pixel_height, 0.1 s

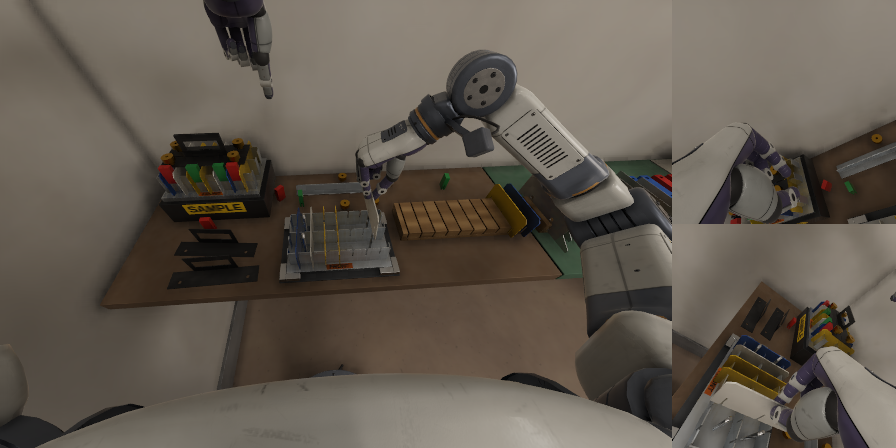R 68 303 318, -7 100 0, -100 -7 5, 0, tips 15 39 124, 17 51 126, 6 45 63, -10 42 56, -22 42 51. L -114 148 412, 0 100 0, 23 0 -97, 4, tips 15 -33 125, 15 -61 125, 6 -44 74, -10 -40 66, -21 -39 60. Base. Head -4 52. Camera 477, 0 78 62, 100 0 0

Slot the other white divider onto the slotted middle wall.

R353203150500500501500t501510497i502489496m500500500r500499501l500500500 L267085329500500500499t500500500i500500500m500500500r500500499l500500500
